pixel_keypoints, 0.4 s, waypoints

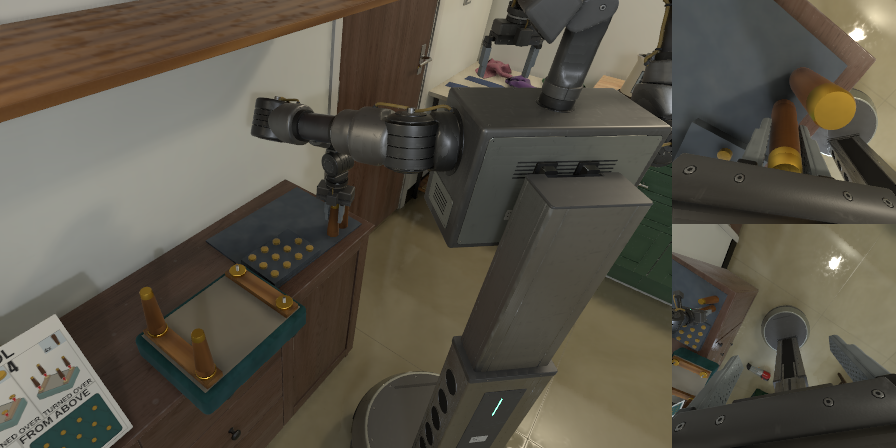R 425 -385 1115, -6 77 64, 99 -4 14, 110. L -7 -22 1422, -6 77 63, 95 24 -20, 32. Base. Camera 970, 6 -77 -64

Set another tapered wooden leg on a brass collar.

R681197500 L495423463497472468490470462 B500500500
